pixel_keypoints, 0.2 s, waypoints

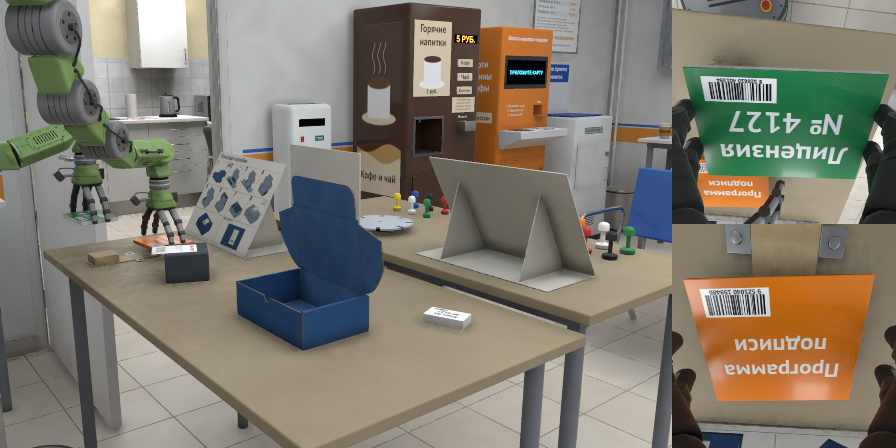R -518 42 1962, 1 98 21, -66 -15 73, 126, tips 18 -89 137, 18 88 138, -18 89 137, -18 -88 137. L -711 -24 1897, 0 98 22, -67 -16 73, 126, tips 18 80 143, 18 -80 143, -18 -80 143, -18 80 143. Base. Camera 510, 0 -98 -22

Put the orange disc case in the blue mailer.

R325465500339531501316518500t500500500i500501500m500501500r500499500 L252425500246481500265492500t500488504i500519507m500516506r500482506
